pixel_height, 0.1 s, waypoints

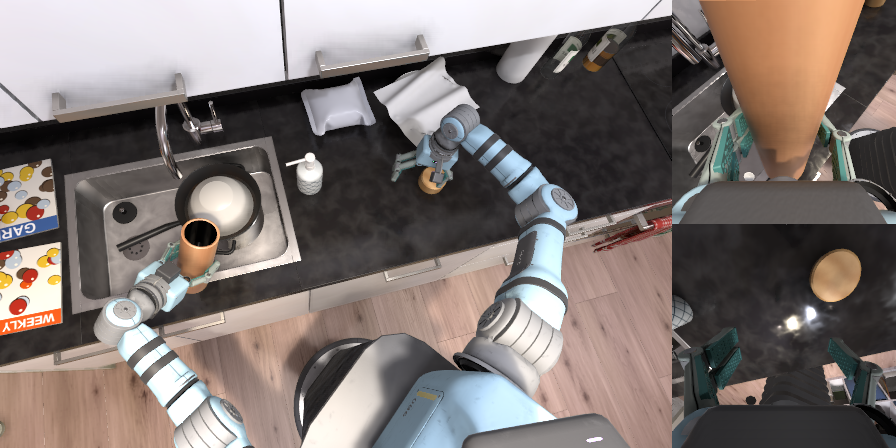R 273 916 444, -13 99 -8, 98 11 -17, 108. L -242 868 215, 32 68 66, 84 11 -53, 71. Camera 1052, 7 94 32, 100 -7 0

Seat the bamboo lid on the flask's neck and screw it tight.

R434172100519475484500 L197256185501500499490
